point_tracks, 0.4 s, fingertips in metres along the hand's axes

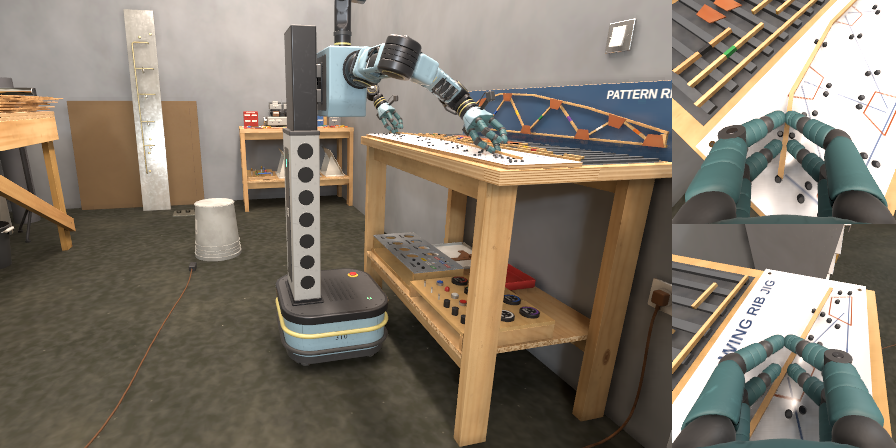R 457 -225 1164, 42 78 -47, -85 15 -51, 0, tips 19 -6 131, 19 7 131, -19 11 131, -19 -11 132. L 287 -444 1923, 51 84 -19, -63 22 -74, 0, tips 19 8 131, 19 -6 131, -19 -9 132, -19 10 131. Base. Camera 998, 0 -96 -28
0: (472.4, 115.5, 1.221)
1: (499.2, 143.1, 1.169)
2: (494.6, 143.5, 1.159)
3 thumb: (0.019, -0.006, 0.131)
4 index: (0.019, 0.007, 0.131)
5 middle: (-0.019, 0.011, 0.131)
6 ring: (-0.019, -0.011, 0.132)
10: (382.8, 107.5, 1.946)
11: (395.3, 127.8, 1.916)
12: (397.6, 127.6, 1.931)
13 thumb: (0.019, 0.008, 0.131)
14 index: (0.019, -0.006, 0.131)
15 middle: (-0.019, -0.009, 0.132)
16 ring: (-0.019, 0.010, 0.131)
base: (0.000, 0.000, 0.000)

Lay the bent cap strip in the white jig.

0: (473.2, 107.9, 1.215)
1: (501.4, 135.3, 1.167)
2: (493.9, 135.7, 1.150)
3 thumb: (0.019, -0.014, 0.131)
4 index: (0.019, 0.014, 0.131)
5 middle: (-0.019, 0.015, 0.131)
6 ring: (-0.019, -0.015, 0.131)
10: (383.0, 102.7, 1.940)
11: (394.8, 123.1, 1.906)
12: (398.5, 122.9, 1.930)
13 thumb: (0.019, 0.014, 0.131)
14 index: (0.019, -0.014, 0.131)
15 middle: (-0.019, -0.015, 0.132)
16 ring: (-0.019, 0.015, 0.131)
